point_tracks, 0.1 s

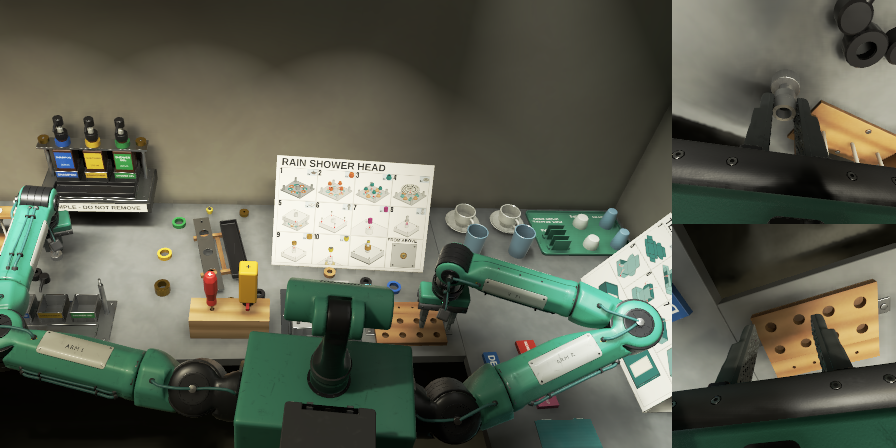R 234 235 1519, -9 72 69, -99 -10 -3, 50. L -738 56 1678, -19 53 83, -92 21 -34, 20. Base. Camera 1306, 9 -72 -69
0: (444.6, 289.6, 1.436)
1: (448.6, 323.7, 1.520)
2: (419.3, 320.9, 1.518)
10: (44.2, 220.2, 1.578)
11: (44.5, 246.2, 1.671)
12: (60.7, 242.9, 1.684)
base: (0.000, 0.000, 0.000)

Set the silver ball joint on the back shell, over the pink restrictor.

0: (444.6, 289.6, 1.436)
1: (448.5, 323.6, 1.520)
2: (419.2, 320.8, 1.518)
10: (42.4, 212.1, 1.560)
11: (47.0, 238.1, 1.656)
12: (55.4, 236.5, 1.662)
